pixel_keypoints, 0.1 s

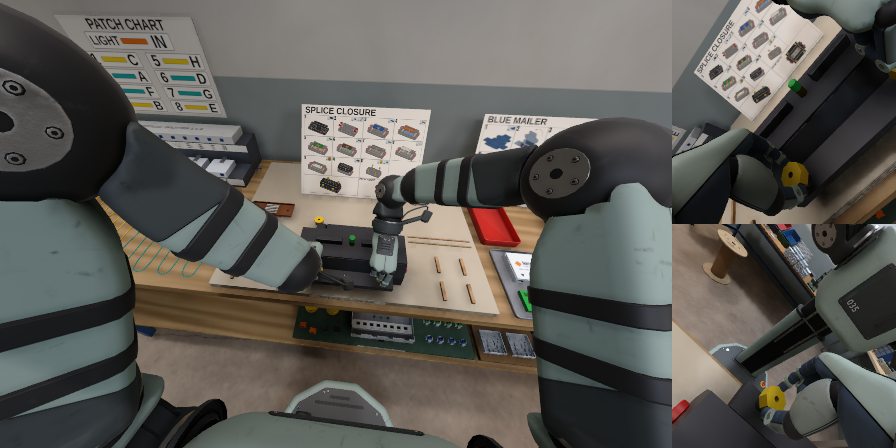R 111 123 532, 0 66 75, -20 73 -65, 13, tips 13 22 104, 12 57 105, 5 38 52, -9 36 47. L -48 110 545, 0 65 76, -3 76 -65, 13, tips 12 -21 104, 13 -57 105, 5 -37 53, -8 -36 47. Base. Head 6 49. Camera 585, 0 -66 -75

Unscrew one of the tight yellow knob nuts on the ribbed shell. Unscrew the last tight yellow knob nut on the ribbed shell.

R554532502546565506544587498t500499500i500501501m500500500r500500500 L476522499479573503480559495t501501500i499500500m500500501r500501500 B500500500
